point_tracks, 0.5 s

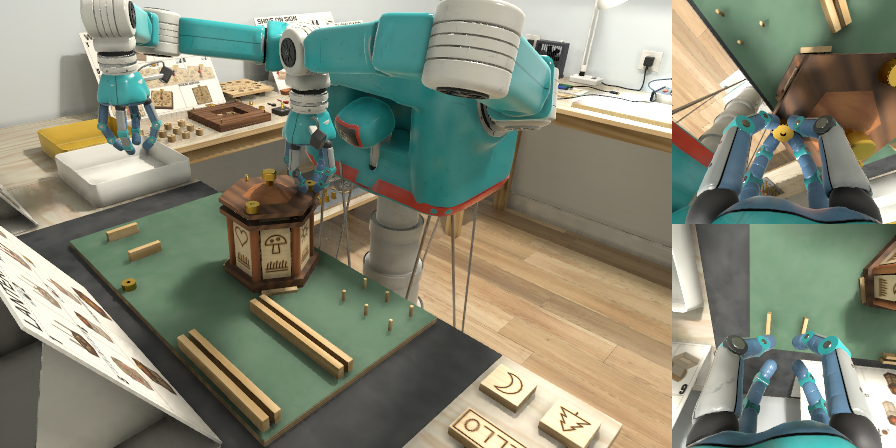R -362 -144 914, -1 87 49, 12 48 -87, 30, tips 0 -22 123, 21 0 123, 0 22 123, -21 0 123. L -45 -69 862, -2 88 48, -55 39 -74, 16, tips 0 14 123, 16 0 123, 0 -15 123, -14 0 123. Base. Camera 524, 2 -88 -48
0: (119.4, 74.0, 0.856)
1: (135.3, 137.5, 0.936)
2: (128.9, 147.3, 0.892)
3: (0.000, -0.022, 0.123)
4: (0.021, 0.000, 0.123)
5: (0.000, 0.022, 0.123)
6: (-0.021, 0.000, 0.123)
10: (307.9, 111.7, 0.805)
11: (301.5, 185.4, 0.848)
12: (314.3, 178.3, 0.875)
13: (0.000, 0.014, 0.123)
14: (0.016, 0.000, 0.123)
15: (0.000, -0.015, 0.123)
16: (-0.014, 0.000, 0.123)
base: (0.000, 0.000, 0.000)

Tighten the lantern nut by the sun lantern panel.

0: (119.4, 73.9, 0.856)
1: (135.3, 137.4, 0.936)
2: (128.9, 147.2, 0.892)
3: (0.000, -0.022, 0.124)
4: (0.022, 0.000, 0.124)
5: (0.000, 0.022, 0.124)
10: (307.6, 111.8, 0.805)
11: (301.7, 181.3, 0.864)
12: (314.2, 182.3, 0.861)
13: (0.000, 0.009, 0.120)
14: (0.008, 0.000, 0.119)
15: (0.000, -0.008, 0.119)
16: (-0.006, 0.000, 0.119)
